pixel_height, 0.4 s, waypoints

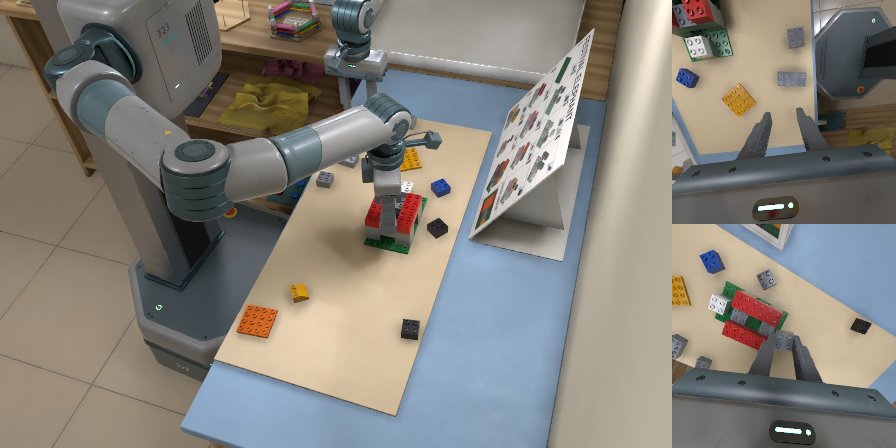R 18 1032 892, 0 100 -1, -1 -1 -100, 30. L -31 1038 1220, 1 100 -1, -94 1 33, 46. Camera 1142, -6 76 65, 100 8 0

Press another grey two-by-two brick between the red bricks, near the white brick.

R396188102501535500470 L358112093501500500500
